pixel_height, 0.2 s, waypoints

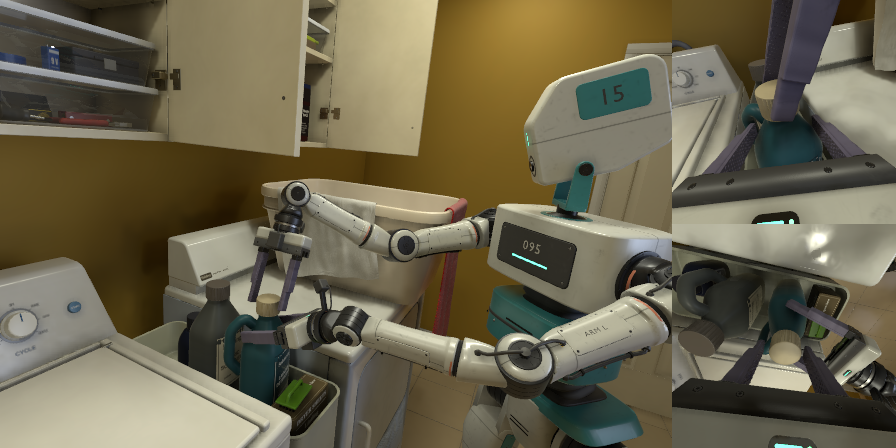R -127 380 811, -16 93 -34, 91 0 -42, 72. L -131 452 815, -74 38 55, 60 0 80, 102. Camera 510, 2 22 98, 100 -8 0

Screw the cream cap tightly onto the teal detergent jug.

R266301128500500500460 L264333044498499496491
